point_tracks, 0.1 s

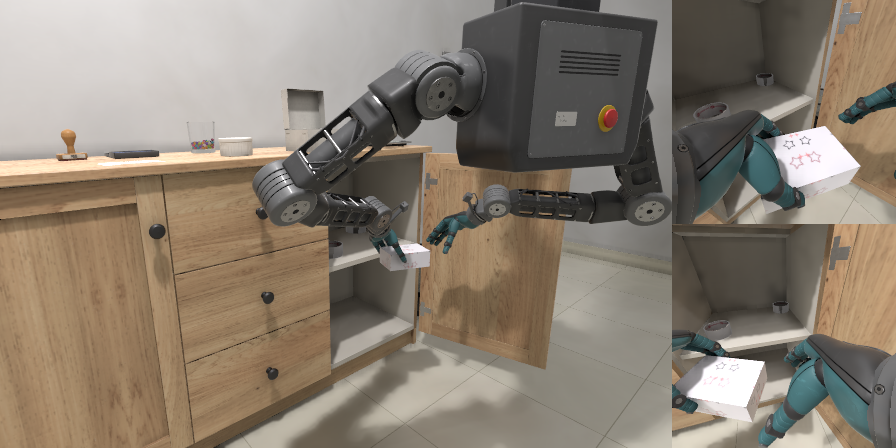R 320 65 1229, -54 83 12, -16 -24 96, 96, tips 16 -12 123, 21 104 125, 4 106 125, -13 106 122. L 186 93 1205, 52 78 34, 28 22 -93, 78, tips 16 -1 124, 21 -93 126, 4 -94 125, -13 -94 121. Base. Camera 875, -1 -97 -24
0: (459.0, 211.6, 1.215)
1: (444.9, 249.3, 1.174)
2: (429.6, 238.4, 1.285)
3: (0.016, -0.012, 0.123)
4: (0.021, 0.104, 0.125)
5: (0.004, 0.106, 0.125)
6: (-0.013, 0.106, 0.122)
10: (376.6, 222.5, 1.164)
11: (402.4, 258.0, 1.159)
12: (389.0, 248.6, 1.251)
13: (0.016, -0.001, 0.124)
14: (0.021, -0.093, 0.126)
15: (0.004, -0.094, 0.125)
16: (-0.013, -0.094, 0.121)
base: (0.000, 0.000, 0.000)

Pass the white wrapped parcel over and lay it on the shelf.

0: (467.4, 216.7, 1.230)
1: (453.7, 254.1, 1.189)
2: (437.9, 242.8, 1.300)
3: (0.015, -0.012, 0.123)
4: (0.021, 0.105, 0.125)
10: (367.8, 219.2, 1.155)
11: (393.0, 253.3, 1.165)
12: (379.6, 245.9, 1.239)
13: (0.016, -0.023, 0.124)
14: (0.021, -0.081, 0.127)
15: (0.004, -0.087, 0.125)
16: (-0.012, -0.091, 0.121)
